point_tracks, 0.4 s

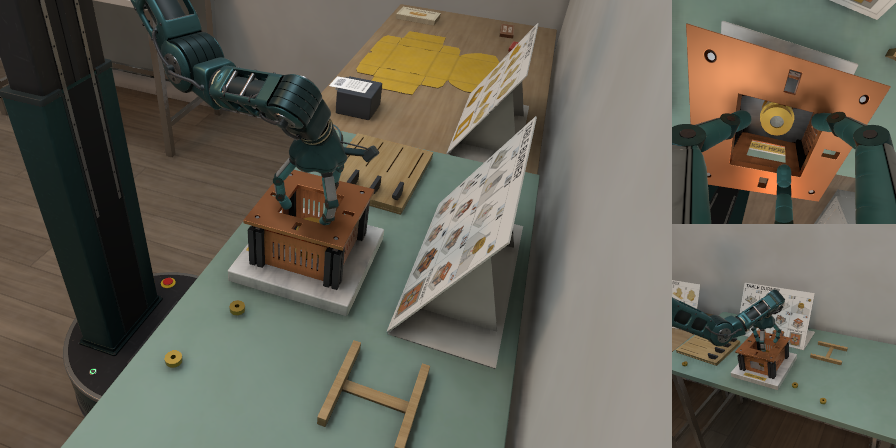R -39 -35 1044, -8 79 61, -56 47 -68, 79, tips 0 -50 152, 38 22 152, -43 25 152. Base. Camera 768, 5 -78 -62
0: (317.3, 147.1, 0.971)
1: (328.9, 192.3, 1.078)
2: (297.2, 216.4, 1.010)
3: (0.000, -0.050, 0.152)
4: (0.038, 0.022, 0.152)
5: (-0.043, 0.025, 0.152)
base: (0.000, 0.000, 0.000)

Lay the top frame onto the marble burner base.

0: (317.0, 151.4, 0.977)
1: (338.6, 188.2, 1.107)
2: (285.2, 229.4, 0.993)
3: (0.000, -0.089, 0.146)
4: (0.084, 0.048, 0.142)
5: (-0.084, 0.049, 0.141)
